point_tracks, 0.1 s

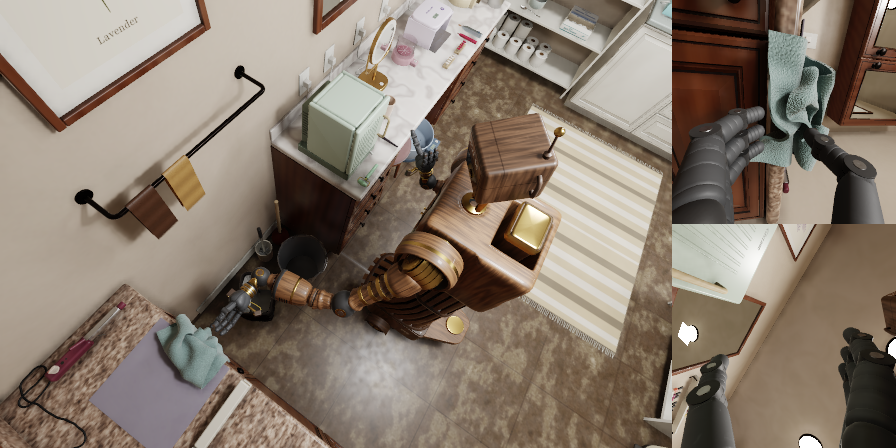R 342 -322 1351, -32 -55 -77, 32 70 -64, 126, tips 0 -75 145, 23 74 147, 0 74 147, -23 74 147. L -419 360 1196, -53 66 -53, 18 -52 -83, 45, tips 0 32 145, 23 -31 147, 0 -30 147, -23 -31 147. Camera 2105, 10 -42 -90
0: (424.0, 163.2, 1.443)
1: (412.2, 132.7, 1.397)
2: (429.6, 152.9, 1.304)
3: (0.000, -0.075, 0.145)
4: (0.023, 0.074, 0.147)
5: (0.000, 0.074, 0.147)
6: (-0.023, 0.074, 0.147)
10: (239.9, 298.2, 1.260)
11: (215.8, 322.0, 1.169)
12: (217.7, 326.9, 1.223)
13: (0.000, 0.032, 0.145)
14: (0.023, -0.031, 0.147)
15: (0.000, -0.030, 0.147)
16: (-0.023, -0.031, 0.147)

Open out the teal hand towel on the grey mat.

0: (424.0, 163.2, 1.443)
1: (412.2, 132.8, 1.397)
2: (429.7, 153.0, 1.304)
10: (237.5, 302.3, 1.278)
11: (214.1, 323.3, 1.177)
12: (214.3, 330.3, 1.225)
13: (0.000, 0.031, 0.145)
14: (0.023, -0.030, 0.147)
15: (0.000, -0.030, 0.146)
16: (-0.023, -0.030, 0.147)
